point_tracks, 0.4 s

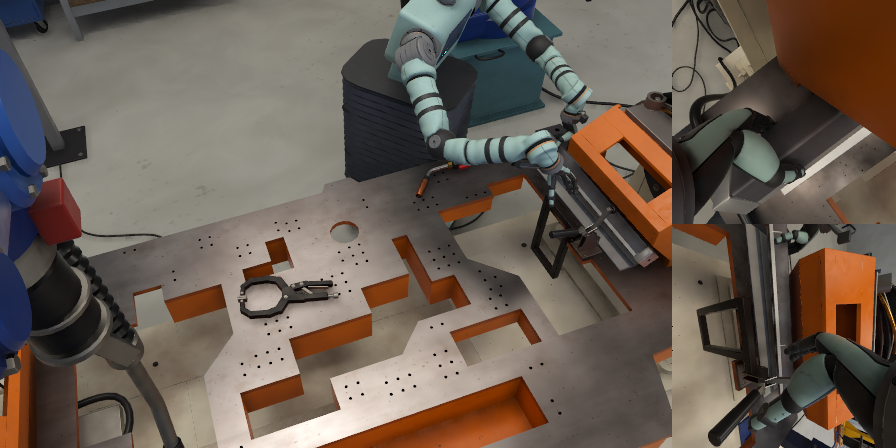R 628 -74 1690, 22 92 33, 76 -37 54, 81, tips 13 -10 103, 17 89 104, 3 89 105. L 725 -228 1988, -56 79 25, -70 -29 -65, 43, tips 13 -17 104, 16 -73 105, 2 -73 106. Base. Camera 1435, -6 -66 -75
0: (556.8, 155.1, 1.651)
1: (550.7, 202.7, 1.663)
2: (570.9, 190.2, 1.717)
3: (0.013, -0.010, 0.103)
4: (0.017, 0.089, 0.104)
5: (0.003, 0.089, 0.105)
10: (580.7, 122.8, 1.958)
11: (552.1, 149.8, 1.968)
12: (561.1, 156.8, 2.009)
13: (0.013, -0.017, 0.104)
14: (0.016, -0.073, 0.105)
15: (0.002, -0.073, 0.106)
base: (0.000, 0.000, 0.000)

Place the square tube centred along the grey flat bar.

0: (556.5, 154.7, 1.651)
1: (550.4, 202.3, 1.663)
2: (570.7, 189.9, 1.717)
5: (0.003, 0.090, 0.105)
10: (575.6, 122.9, 1.953)
11: (551.4, 154.3, 1.977)
12: (560.1, 157.8, 2.005)
13: (0.017, -0.054, 0.088)
14: (0.017, -0.039, 0.097)
15: (0.003, -0.052, 0.101)
